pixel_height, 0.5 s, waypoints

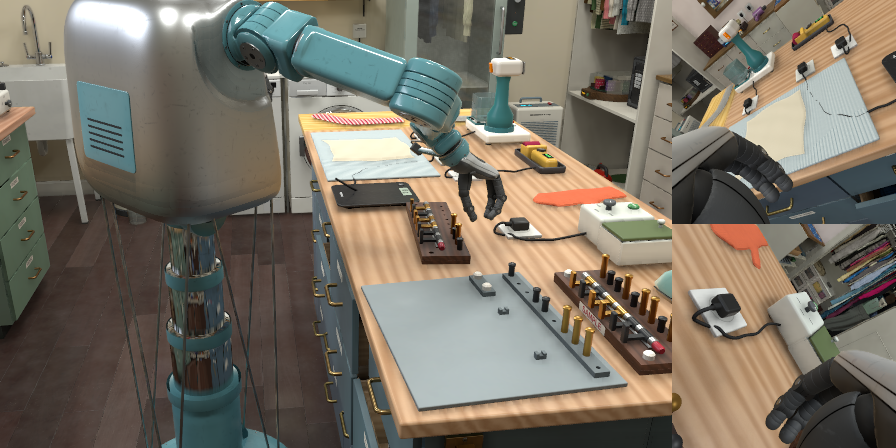R 300 514 1331, 9 98 -19, 95 -3 30, 20, tips 15 29 124, 24 65 125, 6 64 125. L -232 409 1930, 0 100 0, -84 0 -54, 60, tips 15 -9 125, 21 -84 126, 4 -85 125. Base. Camera 632, 0 37 93, 100 0 0

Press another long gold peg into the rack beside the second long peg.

R509234118501504499501t499499500i500500500m500500500 L254104223500500500501t500500500i500500500m500500500 B500500500
